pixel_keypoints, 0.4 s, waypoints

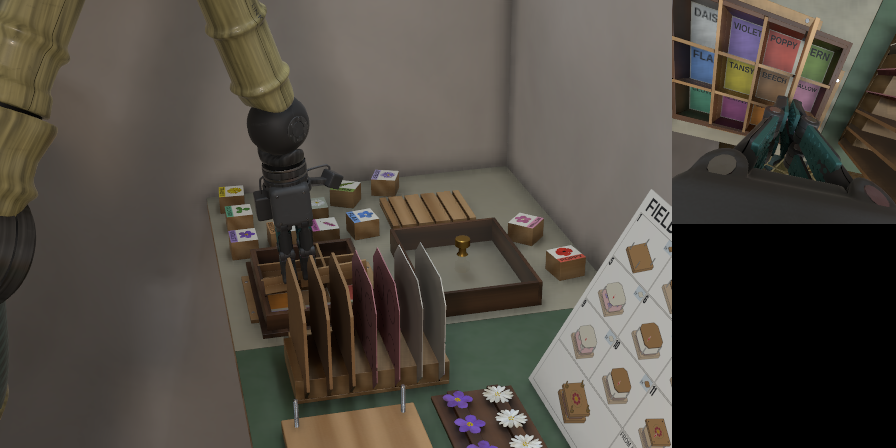R -56 66 1617, 11 89 44, 18 42 -89, 3. Base. Camera 832, -4 -90 -43

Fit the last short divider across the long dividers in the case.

R453463502462566501463575503 B500500500
